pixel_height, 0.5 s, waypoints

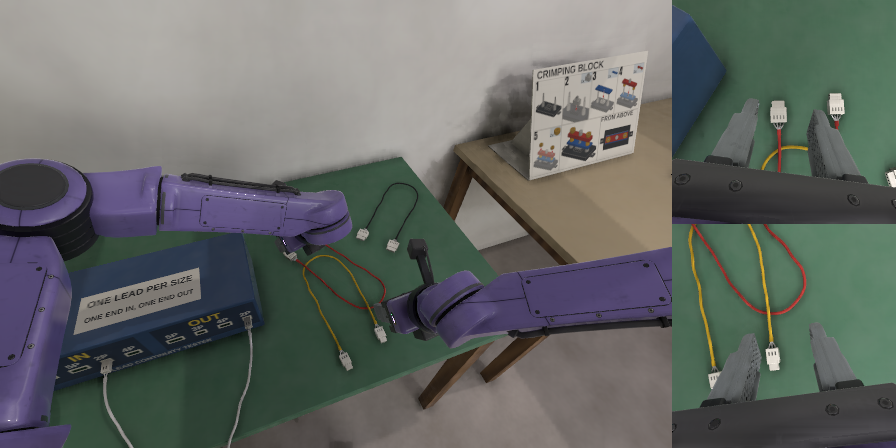R 107 530 276, -21 86 47, 93 2 38, 48. L -96 530 435, -37 81 45, 78 1 63, 48. Base. Camera 612, 0 74 67, 100 0 0

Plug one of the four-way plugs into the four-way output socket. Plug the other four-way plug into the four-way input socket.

R381320052503486499500 L290244051500479498500
